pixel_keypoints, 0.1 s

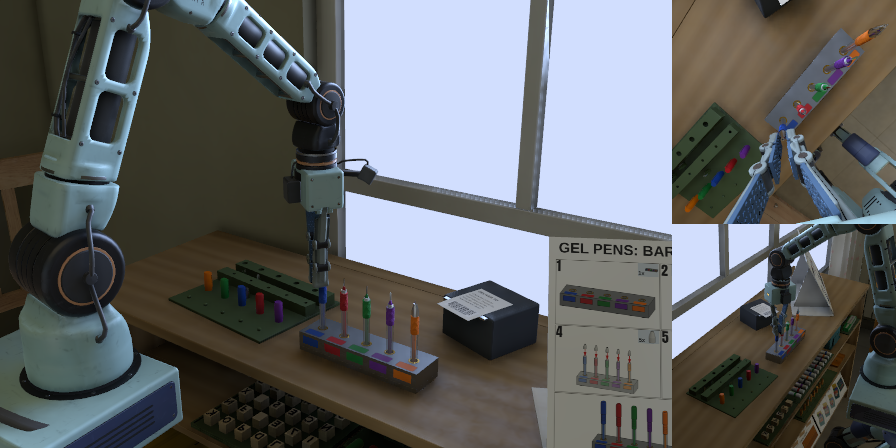R -29 79 1259, 1 94 34, 30 32 -90, 10. Camera 644, -1 -94 -34

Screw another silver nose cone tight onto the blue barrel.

R479466501482567499481574505
